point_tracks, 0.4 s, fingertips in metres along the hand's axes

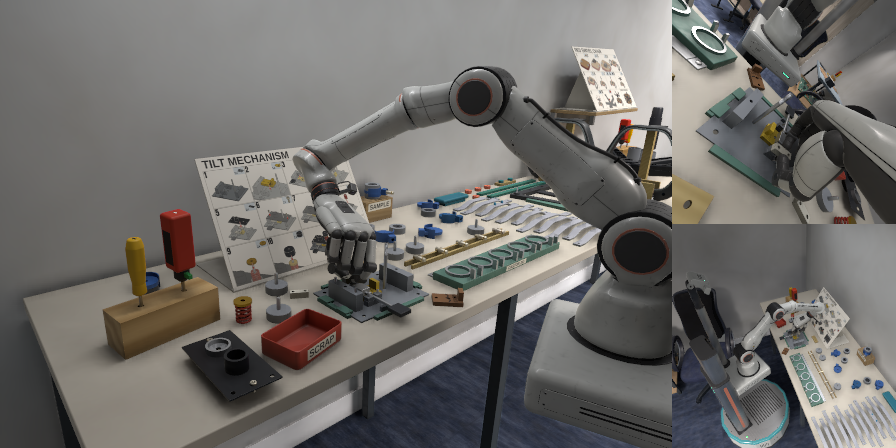R 25 129 1049, -10 99 10, 64 14 -76, 0, tips 25 51 154, 26 82 157, 9 62 96, -14 59 85, -30 57 77. Base. Camera 476, 1 -95 -31
0: (352.2, 227.9, 1.038)
1: (343.4, 280.9, 1.057)
2: (349.5, 283.1, 1.042)
3 thumb: (0.025, 0.051, 0.154)
4 index: (0.026, 0.082, 0.157)
5 middle: (0.009, 0.062, 0.096)
6 ring: (-0.014, 0.059, 0.085)
7 little: (-0.030, 0.057, 0.077)
base: (0.000, 0.000, 0.000)

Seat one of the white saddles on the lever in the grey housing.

0: (352.5, 227.3, 1.038)
1: (343.5, 280.3, 1.057)
2: (349.8, 282.6, 1.041)
3 thumb: (0.025, 0.049, 0.154)
4 index: (0.026, 0.083, 0.157)
5 middle: (0.009, 0.063, 0.095)
6 ring: (-0.015, 0.058, 0.085)
7 little: (-0.030, 0.057, 0.078)
